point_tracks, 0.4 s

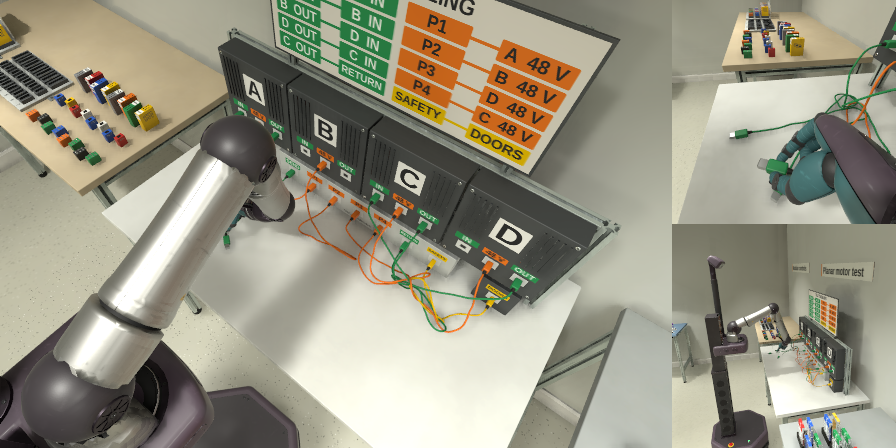R -300 3 1041, -54 65 53, -42 -76 49, 5, tips 16 32 124, 16 59 126, 6 45 62, -10 43 55, -22 42 51. Base. Camera 1760, 3 -56 -83
0: (239.6, 192.6, 0.977)
1: (222.0, 227.8, 1.035)
2: (219.3, 220.5, 1.047)
3: (0.016, 0.032, 0.124)
4: (0.016, 0.059, 0.126)
5: (0.006, 0.045, 0.062)
6: (-0.010, 0.043, 0.055)
7: (-0.022, 0.042, 0.051)
base: (0.000, 0.000, 0.000)

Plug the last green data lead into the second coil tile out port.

0: (255.1, 196.0, 0.957)
1: (233.5, 223.5, 1.028)
2: (234.0, 217.2, 1.039)
3: (0.017, 0.043, 0.121)
4: (0.017, 0.047, 0.122)
5: (0.006, 0.045, 0.063)
6: (-0.010, 0.042, 0.056)
7: (-0.022, 0.041, 0.051)
